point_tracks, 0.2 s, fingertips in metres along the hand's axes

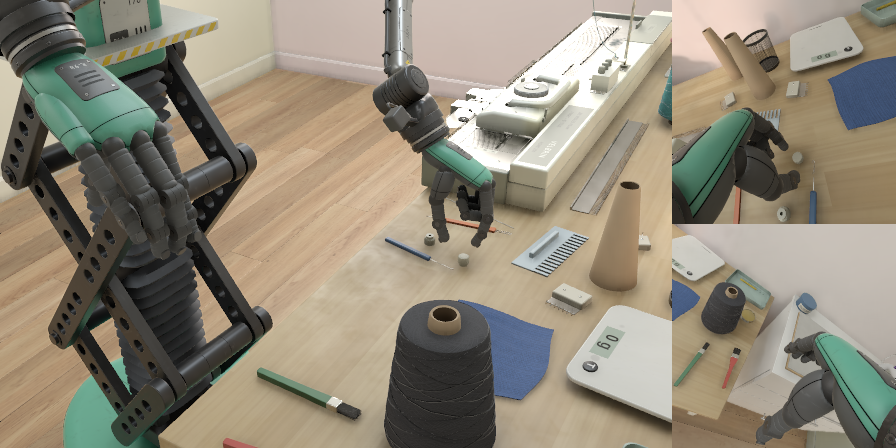R -168 -10 627, 3 87 50, 79 28 -54, 96, tips 15 -12 123, 21 106 124, 4 106 125, -13 107 122, -28 104 102. L 177 16 1049, -4 96 27, -95 -12 28, 17, tips 15 -24 124, 15 -69 126, 6 -43 74, -10 -40 66, -22 -39 59. Camera 586, -4 -87 -50
0: (111.3, 74.6, 0.567)
1: (95.6, 193.2, 0.659)
2: (184.0, 230.4, 0.596)
3 thumb: (0.015, -0.012, 0.123)
4 index: (0.021, 0.106, 0.124)
5 middle: (0.004, 0.106, 0.125)
6 ring: (-0.013, 0.107, 0.122)
7 little: (-0.028, 0.104, 0.102)
10: (467.4, 151.1, 1.017)
11: (446.7, 232.8, 1.054)
12: (472.8, 236.0, 1.044)
13 thumb: (0.015, -0.024, 0.124)
14 index: (0.015, -0.069, 0.126)
15 middle: (0.006, -0.043, 0.074)
16 ring: (-0.010, -0.040, 0.066)
17 little: (-0.022, -0.039, 0.059)

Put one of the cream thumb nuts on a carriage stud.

0: (111.6, 74.5, 0.567)
1: (95.8, 193.1, 0.659)
2: (184.2, 230.3, 0.596)
10: (471.0, 160.2, 1.015)
11: (449.9, 241.7, 1.053)
12: (476.5, 245.1, 1.042)
13 thumb: (0.015, -0.024, 0.125)
15 middle: (0.006, -0.044, 0.073)
16 ring: (-0.010, -0.040, 0.065)
17 little: (-0.021, -0.039, 0.059)
